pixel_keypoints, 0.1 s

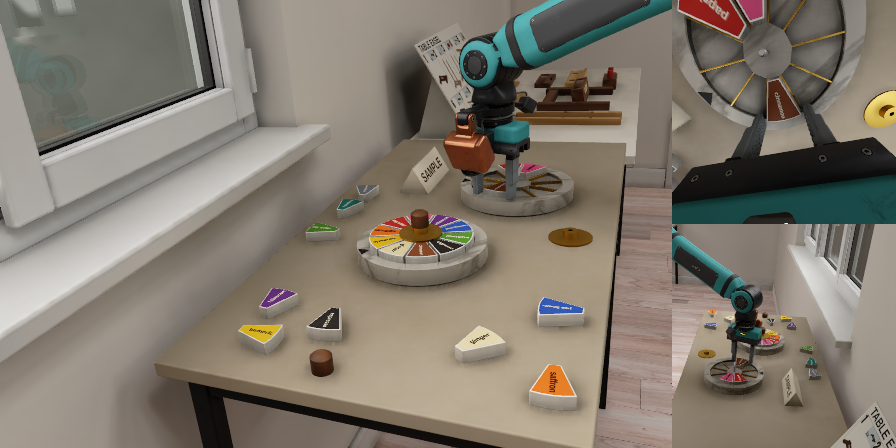R 278 -61 1129, 11 92 38, 73 19 -66, 53. Camera 447, -10 -92 -38

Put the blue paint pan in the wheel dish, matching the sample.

R655336494638432495675441495
